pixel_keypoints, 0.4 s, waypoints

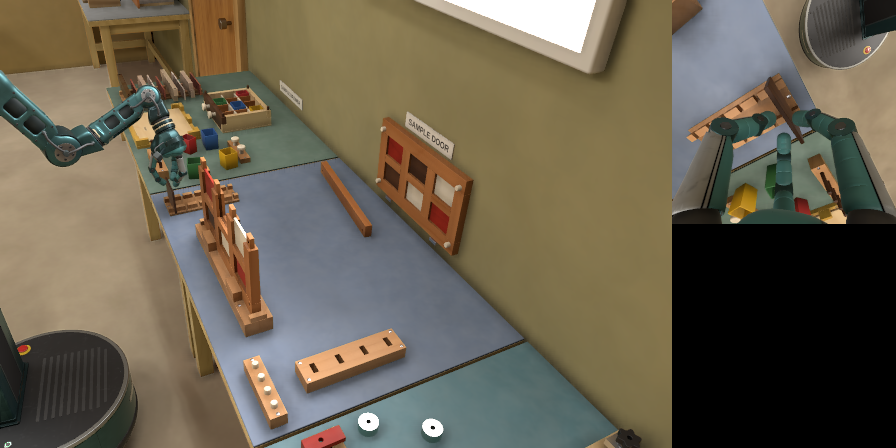R -491 -131 1629, -11 83 54, -83 -38 41, 24, tips 0 -20 152, 18 10 153, -17 10 153. Base. Camera 939, 4 -82 -57

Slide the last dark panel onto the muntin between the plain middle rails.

R334386506340443506332437504t500500500i500499500m499500500 B500500500
